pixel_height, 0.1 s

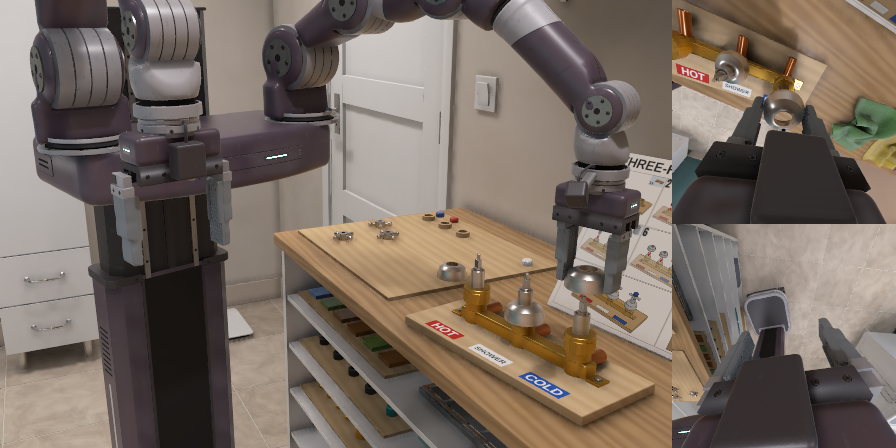R -175 231 707, 0 100 0, -77 0 -64, 94. L 335 330 850, -1 100 0, 68 1 -74, 57. Base. Camera 491, 0 29 96, 100 1 0

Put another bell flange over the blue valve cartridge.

R177241260 L587278157500500500490 B500500500
